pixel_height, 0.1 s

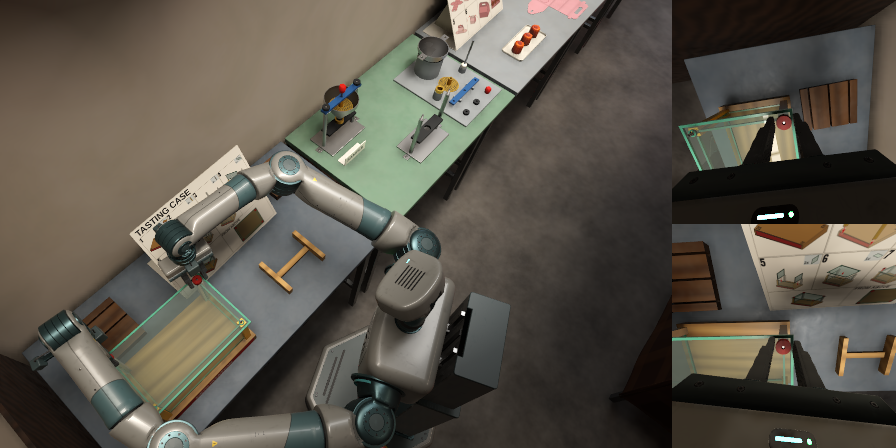R -321 1255 501, 0 100 0, 77 0 63, 34. L -518 1255 274, 0 100 0, -75 0 66, 35. Base. Camera 1437, 5 87 48, 100 -6 0

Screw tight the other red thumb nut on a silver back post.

R196278181500453500500 L107358182500454500500 B500500500
